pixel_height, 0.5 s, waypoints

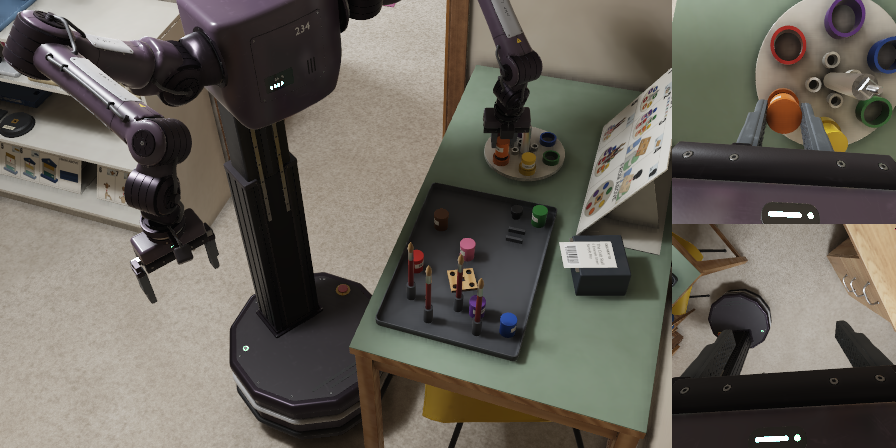R -340 1018 844, 0 100 0, -82 0 -58, 110. L 327 1371 1536, 2 97 24, 100 0 -7, 34. Base. Camera 1447, -6 73 68, 100 8 0

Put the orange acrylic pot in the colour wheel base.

R181276430500500500500 L502143072499501501496 B500500500
